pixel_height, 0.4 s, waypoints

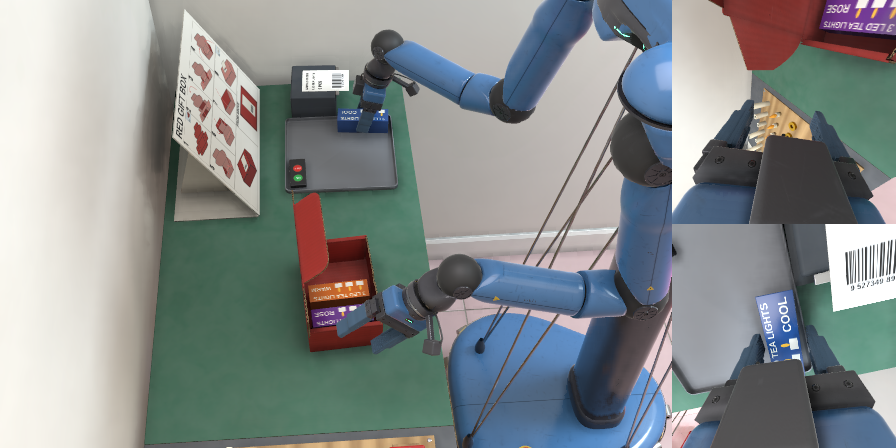R 28 1493 1562, -24 97 1, 5 0 100, 61. L 10 1352 852, -74 67 -9, 66 74 8, 82. Base. Camera 1529, -2 77 64, 100 3 0

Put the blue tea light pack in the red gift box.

R362117035500500500494 L360336177 B500500500
